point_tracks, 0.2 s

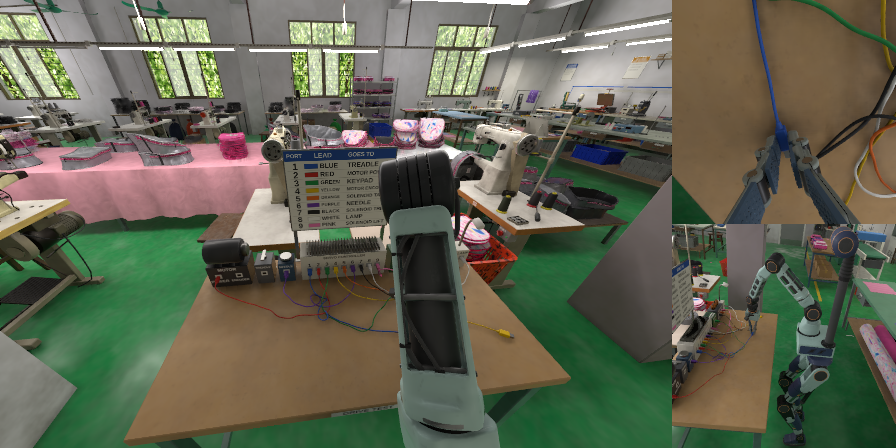R 276 351 740, 14 84 53, 4 -54 84, 13. Base. Head -6 32. Camera 722, 0 -85 -53
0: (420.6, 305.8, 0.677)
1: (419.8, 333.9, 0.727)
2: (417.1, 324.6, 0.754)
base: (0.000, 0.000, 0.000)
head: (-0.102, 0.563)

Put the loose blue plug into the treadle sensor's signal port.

0: (420.4, 304.6, 0.673)
1: (419.1, 331.0, 0.728)
2: (417.4, 325.3, 0.745)
head: (-0.101, 0.561)
